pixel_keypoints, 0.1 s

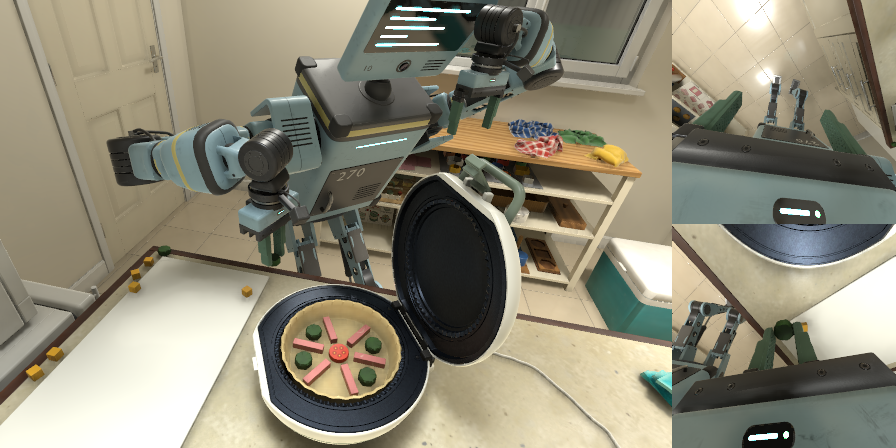R -122 59 723, -4 82 57, -54 46 -71, 26. L 314 -229 868, -7 84 55, -85 24 -48, 110. Base. Camera 571, 7 -83 -55

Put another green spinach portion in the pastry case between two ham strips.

R454482455461552461450571464 L647271500 B500500500
